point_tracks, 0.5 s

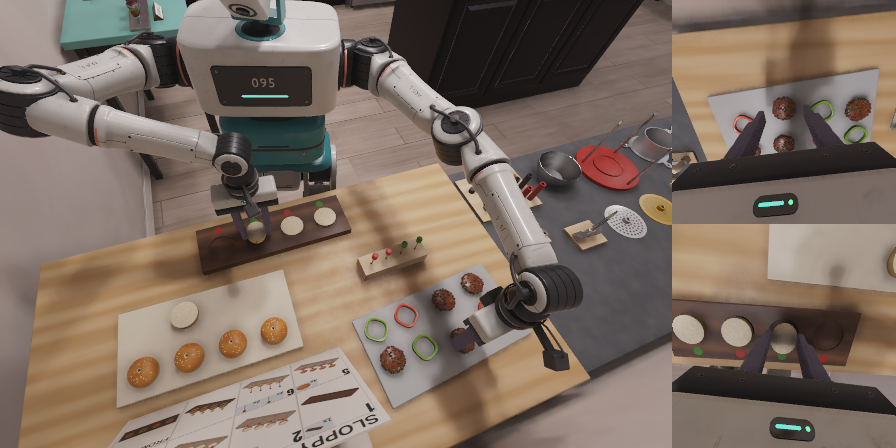R -196 17 793, -5 54 84, -96 20 -19, 46. L 281 231 665, -5 54 84, -91 31 -26, 70. Base. Camera 736, 5 -54 -84
0: (246.1, 200.4, 0.692)
1: (268.4, 227.2, 0.799)
2: (241.2, 232.6, 0.786)
10: (499.7, 318.0, 0.564)
11: (453.8, 344.3, 0.653)
12: (489.2, 326.6, 0.676)
base: (0.000, 0.000, 0.000)

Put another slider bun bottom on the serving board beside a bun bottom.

0: (247.9, 204.3, 0.703)
1: (275.0, 229.0, 0.813)
2: (236.8, 236.5, 0.795)
10: (499.7, 318.0, 0.564)
11: (453.9, 344.2, 0.653)
12: (489.2, 326.6, 0.676)
